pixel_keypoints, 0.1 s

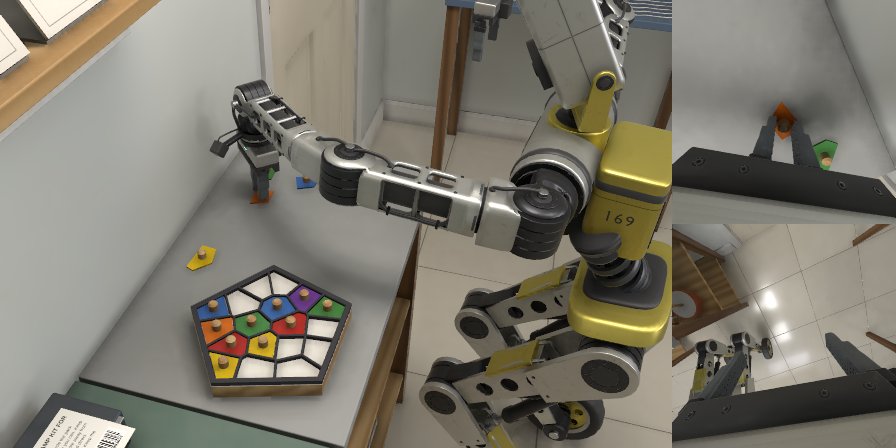R 347 -417 1661, 0 77 64, 44 -58 69, 110. L -153 -71 1452, 0 77 64, -44 -58 69, 22. Base. Camera 901, 0 -77 -64

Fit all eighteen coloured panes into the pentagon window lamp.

L420373500423442495426451505
